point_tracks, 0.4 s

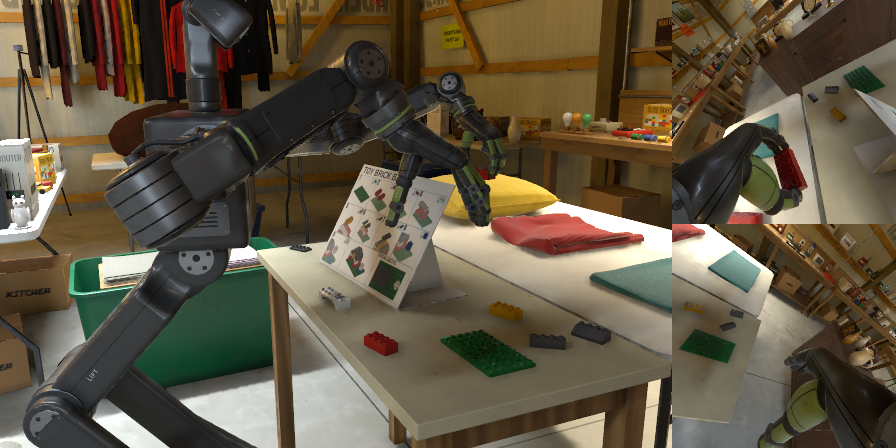R 136 -10 827, 3 97 23, 100 -4 6, 96, tips 15 -12 123, 21 106 124, 4 106 125, -13 107 122, -28 104 102. L 351 -133 1463, 3 97 23, -65 -15 75, 57, tips 15 -12 124, 24 -84 125, 6 -84 125, -10 -43 56, -22 -42 51. Base. Camera 496, -3 -97 -23
0: (434.7, 128.0, 0.799)
1: (391.9, 217.8, 0.824)
2: (475.1, 214.2, 0.831)
3: (0.015, -0.012, 0.123)
4: (0.021, 0.106, 0.124)
5: (0.004, 0.106, 0.125)
6: (-0.013, 0.107, 0.122)
7: (-0.028, 0.104, 0.102)
10: (480.4, 118.2, 1.436)
11: (466.3, 166.9, 1.492)
12: (492.6, 169.6, 1.434)
13: (0.015, -0.012, 0.124)
14: (0.024, -0.084, 0.125)
15: (0.006, -0.084, 0.125)
16: (-0.010, -0.043, 0.056)
17: (-0.022, -0.042, 0.051)
base: (0.000, 0.000, 0.000)

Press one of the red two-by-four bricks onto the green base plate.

0: (435.2, 128.2, 0.799)
1: (392.3, 218.0, 0.824)
2: (475.6, 214.5, 0.831)
10: (480.6, 118.3, 1.436)
11: (468.9, 167.2, 1.487)
12: (490.1, 169.4, 1.440)
13: (0.018, -0.048, 0.116)
14: (0.023, -0.067, 0.123)
15: (0.006, -0.066, 0.121)
base: (0.023, -0.069, 0.025)
